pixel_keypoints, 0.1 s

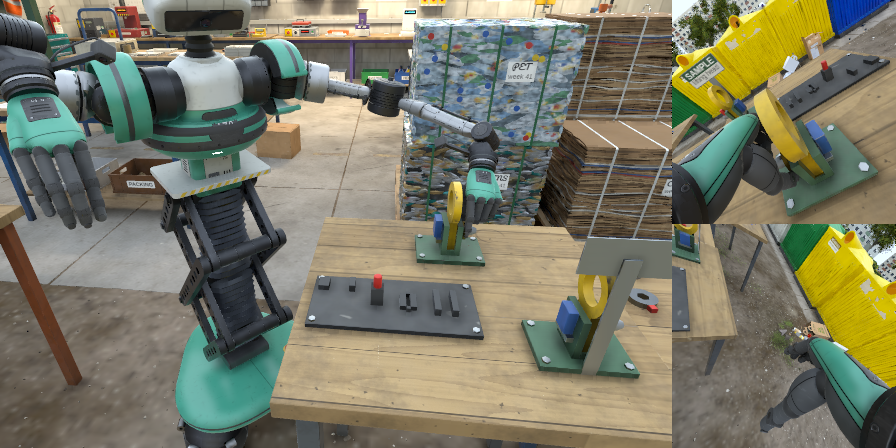R -337 -34 556, 1 87 49, 62 37 -69, 96, tips 15 -12 123, 21 106 124, 4 106 125, -13 107 122, -28 104 102. L 293 9 941, -15 93 34, 13 -33 94, 26, tips 14 -17 124, 14 -72 125, 6 -45 63, -10 -43 56, -22 -42 51. Base. Camera 537, -1 -87 -49

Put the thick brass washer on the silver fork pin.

L644428499627498502631510495t500503500i500497500m500500500r500501500l501500501 B500500500
